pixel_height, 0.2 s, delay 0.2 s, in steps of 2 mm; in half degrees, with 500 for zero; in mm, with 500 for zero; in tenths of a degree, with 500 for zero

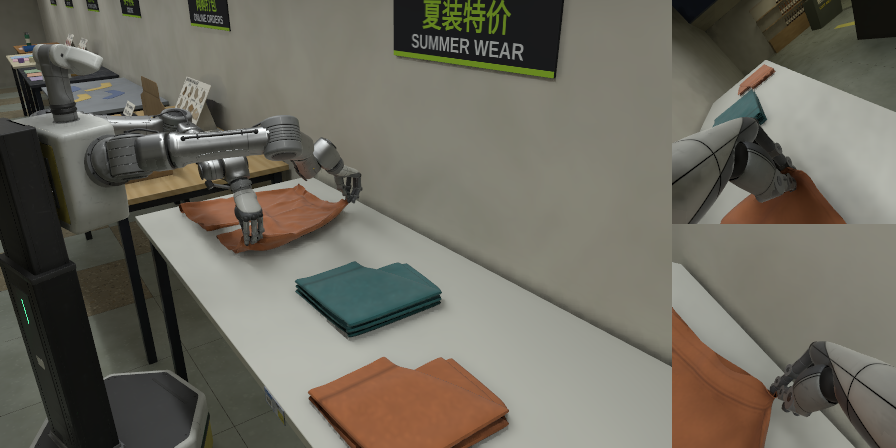R 9 714 1845, 5 100 3, 70 -5 71, 0, tips 21 60 129, 31 62 138, 5 46 130, -11 49 129. L -293 718 1550, 0 100 2, -48 -2 88, 0, tips 17 -39 135, 25 -54 136, 7 -54 136, -11 -51 132. Base. Camera 1587, -2 40 92, 100 4 0

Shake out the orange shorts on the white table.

R343188452500501500500t501519488i488469487m500500500r500500500 L242222457496499499500t505460481i494522489m499514492r500499500 B500500500
